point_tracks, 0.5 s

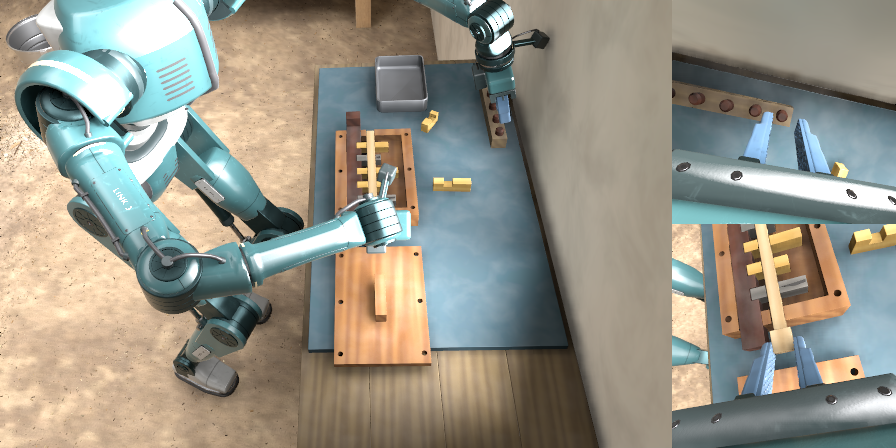R 69 9 1158, 4 6 100, 100 -2 -4, 23. L 328 -223 1271, 29 61 74, -1 77 -64, 27. Base. Camera 1756, -5 -63 -77
0: (375.0, 224.3, 1.038)
1: (361.3, 228.2, 1.158)
2: (385.6, 227.7, 1.157)
10: (495.3, 61.0, 1.183)
11: (503.8, 117.6, 1.256)
12: (500.2, 101.7, 1.286)
base: (0.000, 0.000, 0.000)

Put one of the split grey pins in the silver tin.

0: (374.4, 220.1, 1.026)
1: (365.1, 224.5, 1.147)
2: (380.6, 224.2, 1.146)
10: (495.4, 61.2, 1.183)
11: (503.9, 117.8, 1.256)
12: (500.2, 101.9, 1.286)
